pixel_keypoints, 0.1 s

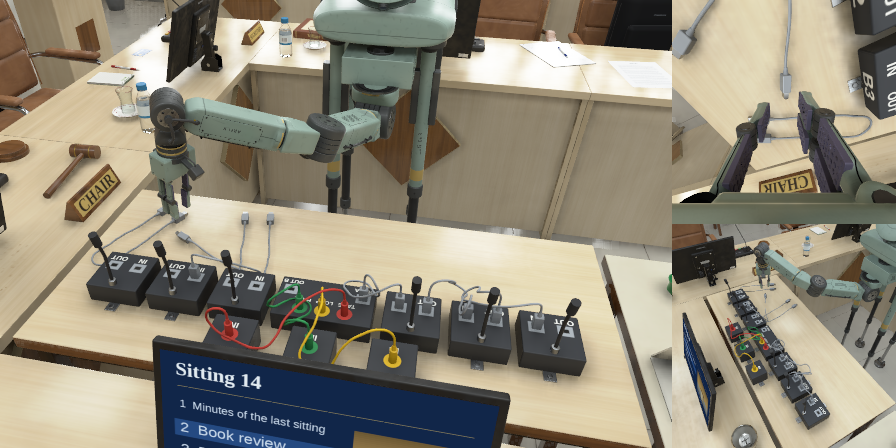R -363 -46 1259, -10 75 65, -60 48 -64, 32. Base. Camera 827, 1 -80 -60

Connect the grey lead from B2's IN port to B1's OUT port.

R344417496353469499339484503 B500500500
